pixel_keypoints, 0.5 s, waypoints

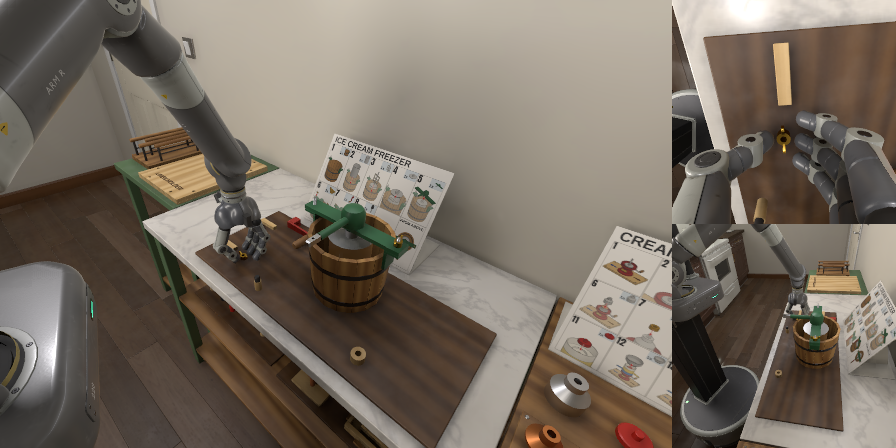R -262 79 917, -4 83 56, 74 -35 57, 25, tips 0 -25 175, 30 23 178, 0 24 178, -30 23 178. Base. Camera 627, 4 -82 -56

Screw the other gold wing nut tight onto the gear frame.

R401488501401545505412538497t500507499i500495500m500494500r500495499 B500500500
